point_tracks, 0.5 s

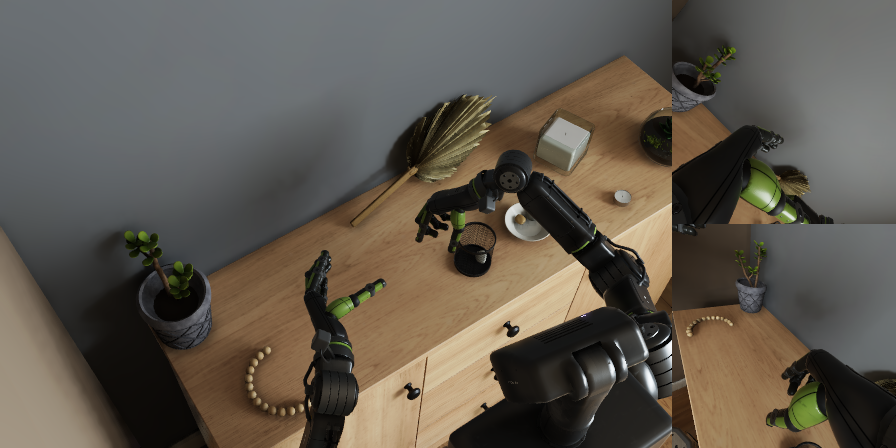R 206 35 1689, -12 81 57, -92 -31 25, 40, tips 15 16 127, 16 84 129, 5 58 111, -11 43 97, -20 36 77. L 26 80 1418, 58 -69 42, 79 36 -50, 96, tips 15 12 123, 21 -106 124, 4 -106 125, -13 -107 122, -28 -104 102. Camera 2373, -3 -57 -82
0: (448.6, 190.5, 1.621)
1: (450.7, 244.8, 1.682)
2: (422.7, 235.4, 1.697)
3: (0.015, 0.016, 0.127)
4: (0.016, 0.084, 0.129)
5: (0.005, 0.058, 0.111)
6: (-0.011, 0.043, 0.097)
7: (-0.020, 0.036, 0.077)
10: (307.8, 322.7, 1.367)
11: (377.7, 283.7, 1.389)
12: (323.4, 257.4, 1.447)
13: (0.015, 0.012, 0.123)
14: (0.021, -0.106, 0.124)
15: (0.004, -0.106, 0.125)
16: (-0.013, -0.107, 0.122)
17: (-0.028, -0.104, 0.102)

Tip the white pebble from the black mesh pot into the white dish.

0: (448.5, 190.5, 1.621)
1: (464.0, 249.2, 1.675)
2: (409.8, 231.0, 1.704)
3: (0.015, -0.012, 0.123)
4: (0.021, 0.105, 0.124)
5: (0.004, 0.106, 0.125)
6: (-0.013, 0.107, 0.122)
7: (-0.028, 0.104, 0.103)
